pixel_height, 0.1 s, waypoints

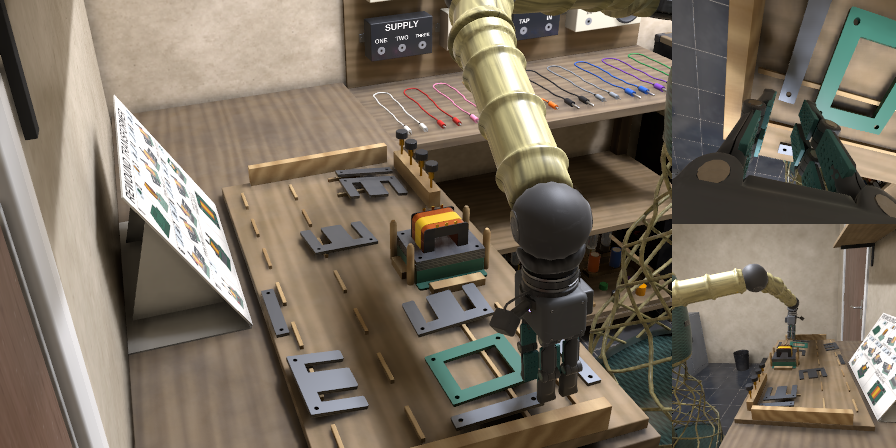R 236 657 718, 9 100 2, -25 1 97, 30. Camera 728, -3 51 86, 100 5 0

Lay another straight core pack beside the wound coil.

R547374070500500500500
